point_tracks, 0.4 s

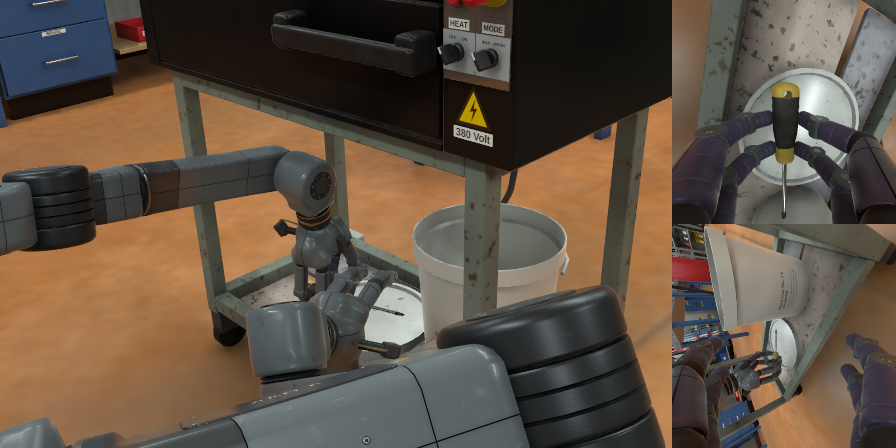R 40 157 1074, 36 13 93, -16 98 -8, 151, tips 22 -87 176, 22 88 176, -22 87 176, -22 -87 176. L -6 133 1429, 16 78 60, 53 -59 62, 26, tips 22 24 175, 22 -21 174, -22 -18 175, -22 20 175. Camera 931, -6 -90 -44
0: (333.1, 336.0, 0.963)
1: (373.5, 274.6, 1.081)
2: (354.4, 397.0, 1.068)
3: (0.022, -0.087, 0.176)
4: (0.022, 0.088, 0.176)
5: (-0.022, 0.087, 0.176)
6: (-0.022, -0.087, 0.176)
10: (320.5, 245.3, 1.356)
11: (338.3, 286.8, 1.443)
12: (325.2, 302.7, 1.415)
13: (0.022, 0.024, 0.175)
14: (0.022, -0.021, 0.174)
15: (-0.022, -0.018, 0.175)
16: (-0.022, 0.020, 0.175)

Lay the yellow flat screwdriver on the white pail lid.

0: (332.5, 334.7, 0.964)
1: (373.0, 273.5, 1.082)
2: (354.3, 395.9, 1.068)
3: (0.022, -0.088, 0.176)
6: (-0.022, -0.088, 0.176)
10: (320.7, 252.8, 1.369)
11: (337.7, 295.0, 1.452)
12: (329.1, 306.0, 1.433)
13: (0.022, 0.000, 0.165)
14: (0.021, 0.016, 0.155)
15: (-0.023, 0.015, 0.159)
16: (-0.023, -0.011, 0.162)
